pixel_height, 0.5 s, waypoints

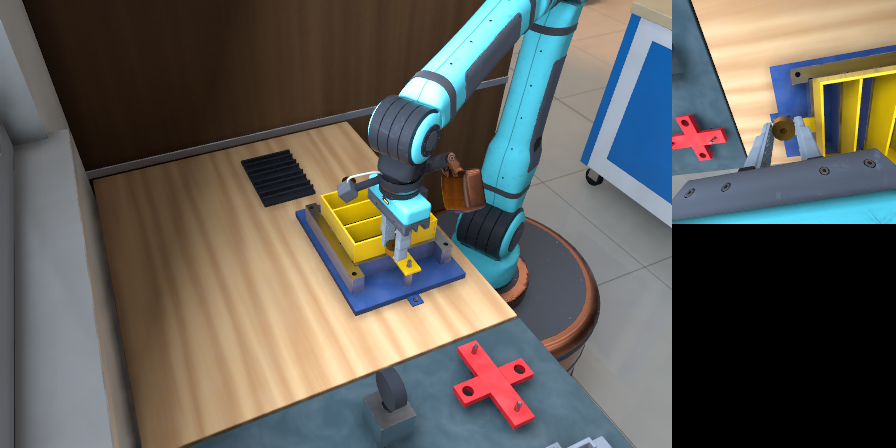R 97 638 672, 0 100 -1, -47 1 88, 29. Camera 765, 0 66 75, 100 0 0

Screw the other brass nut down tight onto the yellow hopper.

R410251095500481500490
